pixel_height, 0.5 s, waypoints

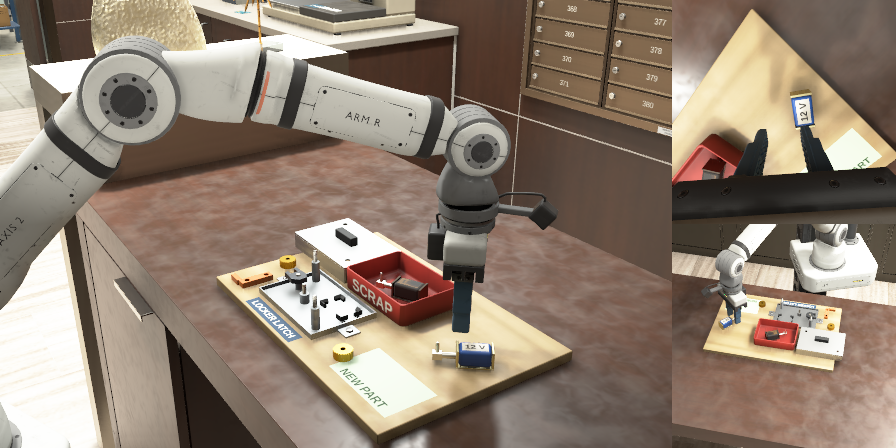R 148 489 825, 0 100 1, -20 0 -98, 37. Camera 560, -1 40 91, 100 2 0

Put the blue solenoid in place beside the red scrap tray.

R474326068499491500500
